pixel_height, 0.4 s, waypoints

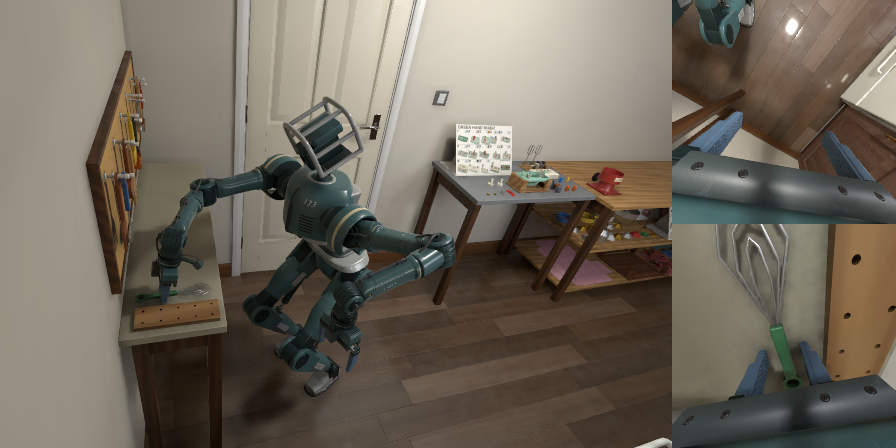R -399 947 938, -19 98 -8, 39 0 -92, 44. L 140 903 744, 0 100 0, 65 0 -76, 110. Base. Camera 961, 8 54 84, 99 -15 0

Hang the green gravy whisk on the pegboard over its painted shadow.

R162292015500500500460 L334351058500500500500
